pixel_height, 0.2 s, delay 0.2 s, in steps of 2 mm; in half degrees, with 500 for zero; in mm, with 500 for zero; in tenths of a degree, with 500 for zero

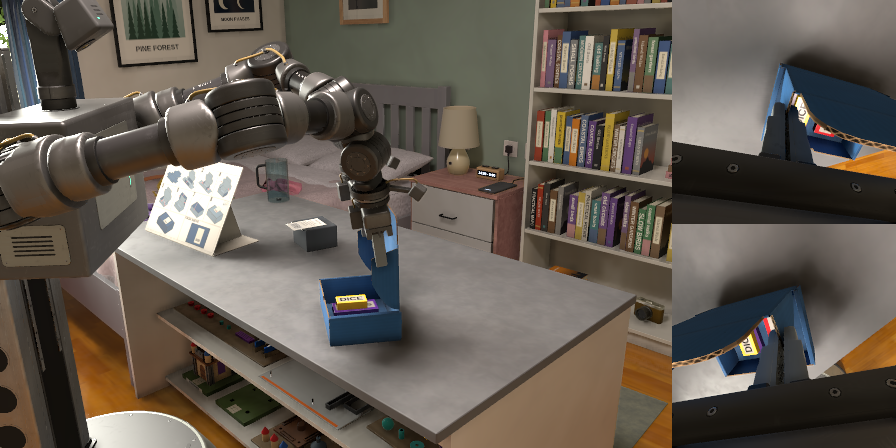R 70 425 1079, 12 98 15, 8 14 -99, 4. L 49 424 1248, 12 99 2, 16 0 -99, 1. Base. Camera 1209, -1 31 95, 100 3 0

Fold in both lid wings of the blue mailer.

R363267384508505468497 L351238384502495465499 B500500500
